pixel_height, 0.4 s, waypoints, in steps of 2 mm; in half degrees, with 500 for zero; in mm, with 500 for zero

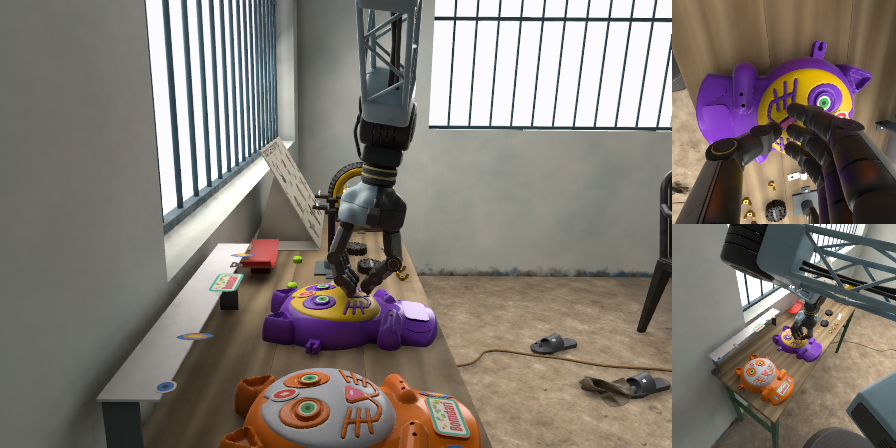R 45 322 838, -15 99 -1, -98 -15 14, 4, tips 0 -15 176, 30 12 178, 0 13 179, -30 12 178. Camera 1168, 0 25 97, 100 -1 0

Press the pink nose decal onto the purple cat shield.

R363283420500500500499t500500500i500500500m500499500r500500500
